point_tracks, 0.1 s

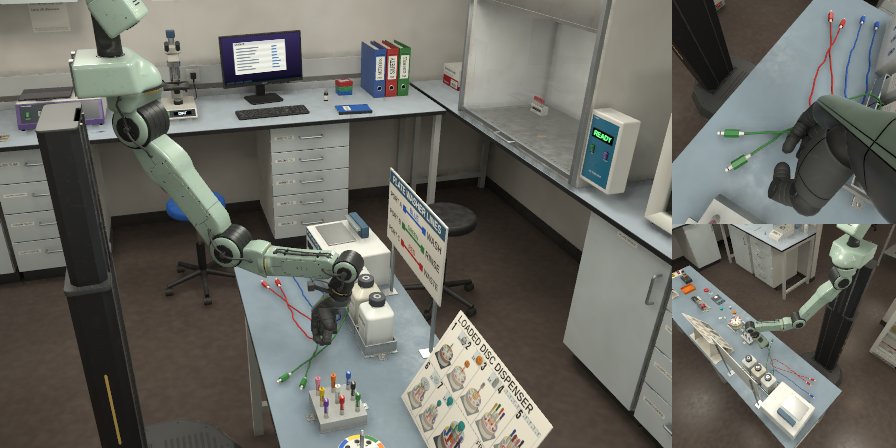R -43 341 1745, -7 100 -4, -33 1 94, 7, tips 22 37 129, 24 73 130, 8 52 90, -13 49 80. Base. Camera 1208, 1 -89 -46
0: (323.0, 301.7, 1.749)
1: (321.3, 345.3, 1.732)
2: (318.4, 343.6, 1.757)
3: (0.022, 0.037, 0.129)
4: (0.024, 0.073, 0.130)
5: (0.008, 0.052, 0.090)
6: (-0.013, 0.049, 0.080)
base: (0.000, 0.000, 0.000)

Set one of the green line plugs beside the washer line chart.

0: (315.8, 309.7, 1.752)
1: (315.3, 352.4, 1.752)
2: (311.2, 350.2, 1.771)
3: (0.022, 0.040, 0.128)
4: (0.024, 0.071, 0.130)
5: (0.008, 0.052, 0.089)
